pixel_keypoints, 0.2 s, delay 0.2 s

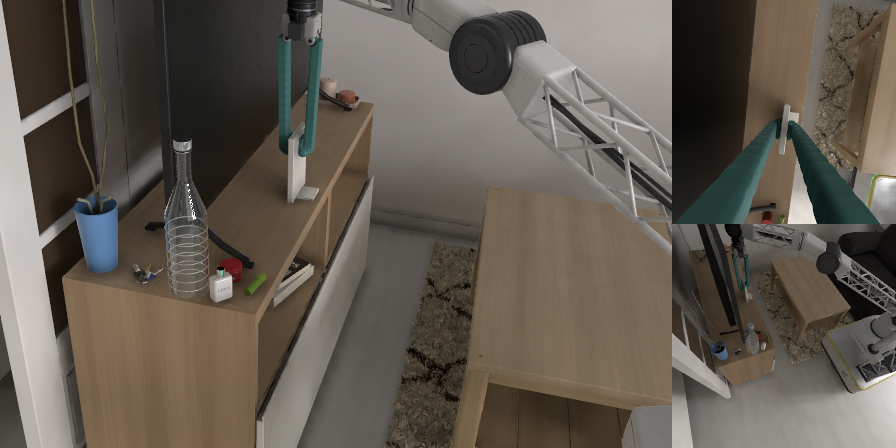R -93 -189 1754, -6 87 49, 97 16 -17, 13. Camera 840, 6 -87 -49

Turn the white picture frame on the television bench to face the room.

R462299495456370495465372496
